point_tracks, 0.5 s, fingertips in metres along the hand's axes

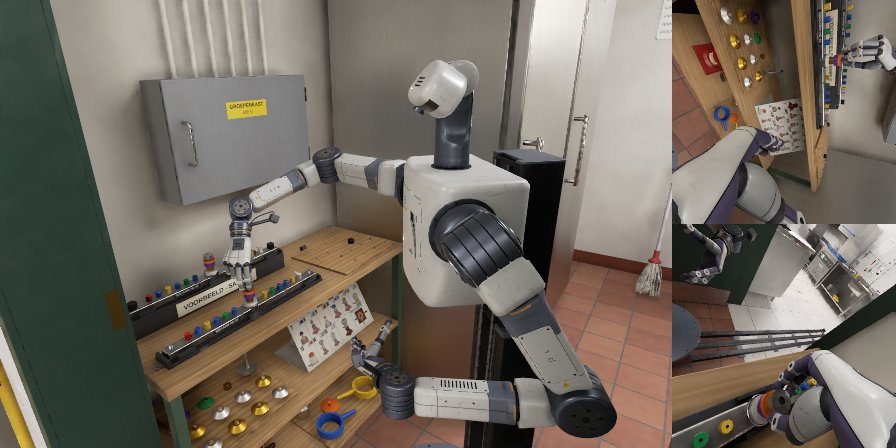R -261 176 1186, 5 94 35, 2 35 -94, 23, tips 15 26 124, 24 65 125, 6 64 125, -10 43 55, -22 42 51. L 89 276 1014, 22 -57 79, 63 -53 -56, 96, tips 15 12 123, 21 -106 124, 4 -106 125, -13 -107 122, -28 -104 102. Base. Camera 662, -4 -94 -34
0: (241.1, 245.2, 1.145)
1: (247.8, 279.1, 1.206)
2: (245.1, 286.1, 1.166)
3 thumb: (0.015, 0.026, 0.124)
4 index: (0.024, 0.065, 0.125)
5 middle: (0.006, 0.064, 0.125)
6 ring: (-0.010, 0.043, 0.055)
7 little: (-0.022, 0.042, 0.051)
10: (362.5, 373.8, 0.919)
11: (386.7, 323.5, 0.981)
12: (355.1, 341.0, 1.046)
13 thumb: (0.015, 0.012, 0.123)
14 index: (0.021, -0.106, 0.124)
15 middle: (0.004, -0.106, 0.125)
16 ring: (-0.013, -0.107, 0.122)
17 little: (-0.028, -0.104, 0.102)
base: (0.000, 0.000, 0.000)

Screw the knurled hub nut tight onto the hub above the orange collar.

0: (241.3, 245.0, 1.146)
1: (245.2, 278.9, 1.208)
2: (247.9, 286.0, 1.166)
3 thumb: (0.015, 0.023, 0.124)
4 index: (0.024, 0.068, 0.125)
5 middle: (0.006, 0.068, 0.125)
6 ring: (-0.010, 0.044, 0.055)
10: (362.6, 373.6, 0.919)
11: (386.7, 323.3, 0.982)
12: (355.2, 340.9, 1.047)
